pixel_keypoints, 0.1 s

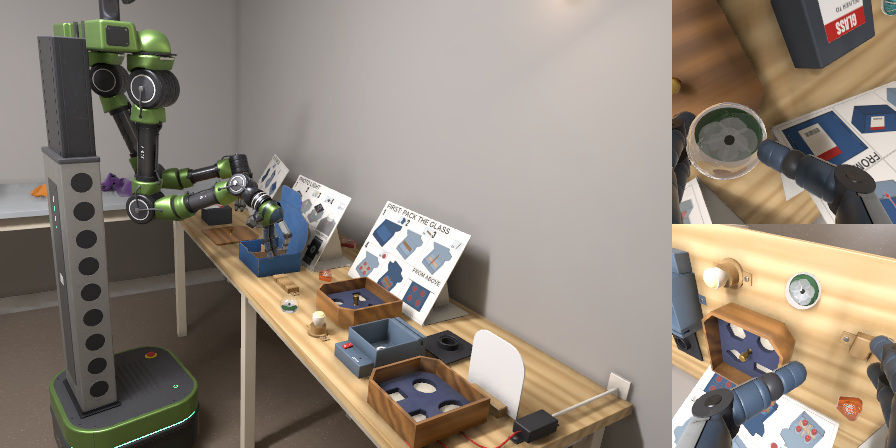R -151 75 1554, 40 91 9, -65 22 73, 50, tips 0 8 136, 12 75 146, -12 75 146. L -404 -119 2222, -13 71 69, 5 -69 72, 48, tips 0 -10 133, 12 -75 146, -12 -76 146. Base. Camera 714, 6 -95 -29

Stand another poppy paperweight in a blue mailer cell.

R433482500457533498442539502t500500500i500500500m500500500 L406425500408451497405463502t500488490i500517505m500516505 B476444480
